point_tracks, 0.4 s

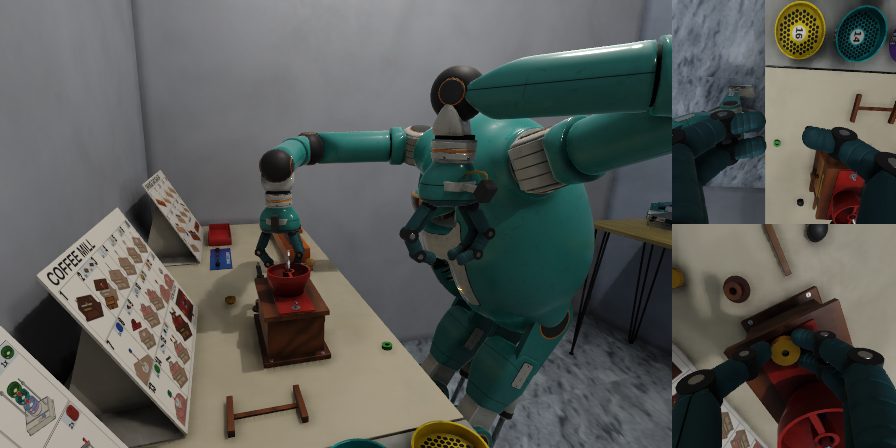R -124 102 901, 1 97 23, 99 1 -10, 19, tips 0 -19 145, 12 14 146, -12 19 147. L 156 57 571, -2 97 23, -96 5 -28, 28, tips 0 23 129, 12 -22 130, -12 -22 130. Base. Camera 442, 2 -97 -24
0: (278.3, 216.5, 0.873)
1: (272.4, 267.5, 0.903)
2: (289.0, 267.9, 0.899)
3: (0.000, -0.019, 0.145)
4: (0.012, 0.014, 0.146)
5: (-0.012, 0.019, 0.147)
10: (449.8, 179.9, 0.543)
11: (427.9, 263.6, 0.565)
12: (457.0, 261.0, 0.578)
13: (0.000, 0.023, 0.129)
14: (0.012, -0.022, 0.130)
15: (-0.012, -0.022, 0.130)
base: (0.000, 0.000, 0.000)

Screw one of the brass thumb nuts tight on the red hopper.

0: (278.5, 216.9, 0.868)
1: (269.1, 269.8, 0.887)
2: (291.9, 266.2, 0.909)
3: (0.000, -0.026, 0.145)
4: (0.012, 0.026, 0.146)
5: (-0.012, 0.024, 0.147)
10: (449.9, 180.1, 0.543)
11: (427.9, 263.8, 0.564)
12: (457.2, 261.2, 0.578)
13: (0.000, 0.023, 0.130)
14: (0.012, -0.023, 0.130)
